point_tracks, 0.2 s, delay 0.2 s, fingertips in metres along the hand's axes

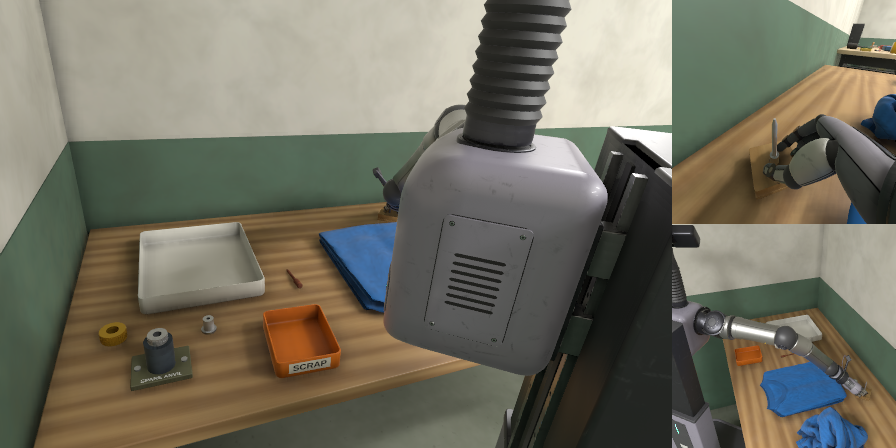R 166 -45 1281, -39 35 85, 87 -16 47, 12, tips 12 22 105, 13 56 105, 5 37 62, -8 34 56. Base. Camera 526, 7 -90 -43
0: (412.2, 191.2, 1.179)
1: (386.1, 208.6, 1.274)
2: (394.6, 207.2, 1.288)
3 thumb: (0.012, 0.022, 0.105)
4 index: (0.013, 0.056, 0.105)
5 middle: (0.005, 0.037, 0.062)
6 ring: (-0.008, 0.034, 0.056)
base: (0.000, 0.000, 0.000)

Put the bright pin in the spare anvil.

0: (411.6, 191.5, 1.182)
1: (385.6, 208.7, 1.277)
2: (394.2, 207.3, 1.292)
3 thumb: (0.012, 0.023, 0.105)
6 ring: (-0.008, 0.033, 0.055)
